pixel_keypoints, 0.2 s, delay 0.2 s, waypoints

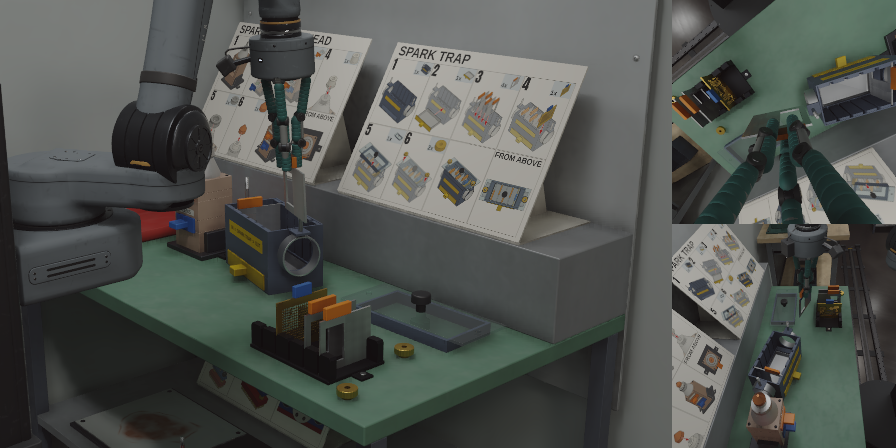R -76 -101 1631, 4 95 31, -79 -16 60, 14. Camera 625, 1 -96 -29

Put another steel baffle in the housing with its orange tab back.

R437280543444388544443384543
